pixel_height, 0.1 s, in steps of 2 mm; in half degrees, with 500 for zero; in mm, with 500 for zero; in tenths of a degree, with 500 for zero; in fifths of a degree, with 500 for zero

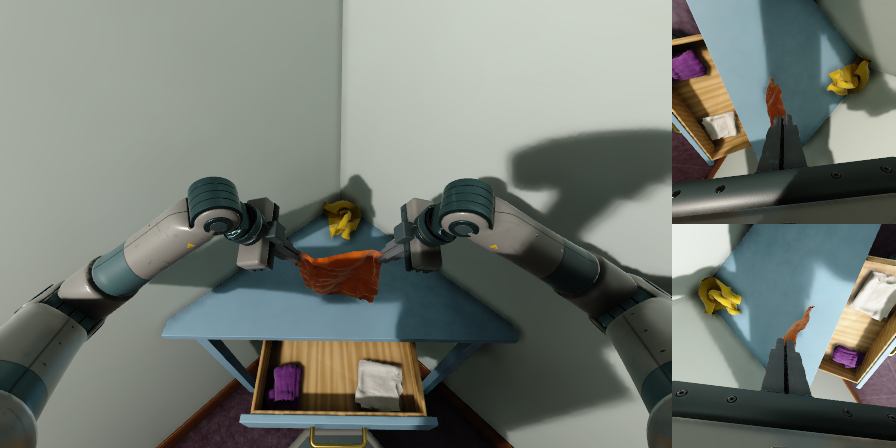R 109 539 373, -33 90 29, -1 30 -95, 2. L -94 541 376, 34 90 27, 2 -30 95, 2. Base. Head 0 49. Camera 1596, 0 75 66, 100 0 0

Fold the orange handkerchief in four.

R385263523497501498498 L292263521497499503501 B500500500
